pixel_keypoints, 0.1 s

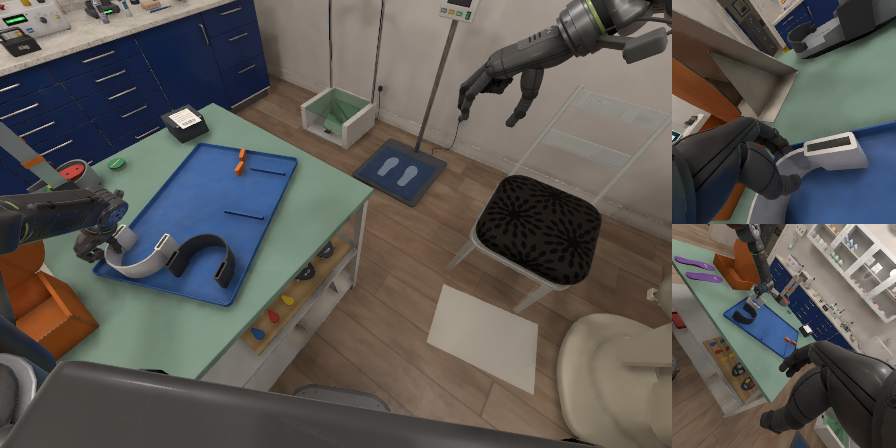R 237 -169 416, 0 59 81, -93 -30 22, 54, tips 12 6 105, 20 72 106, 5 73 105, -9 34 55, -18 33 50. L -600 76 709, 0 58 81, 96 -23 17, 24, tips 13 -21 104, 20 -57 106, 6 -57 105, -9 -34 56, -18 -32 50. Base. Head 8 54. Camera 671, 0 -58 -81

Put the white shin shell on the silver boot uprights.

R697199499678345498625329501t501500500i500500500m500500500r500500500l500500500 L241505507286539507265546505t500500500i500500500m500500500r500500500l500500500 B500500500
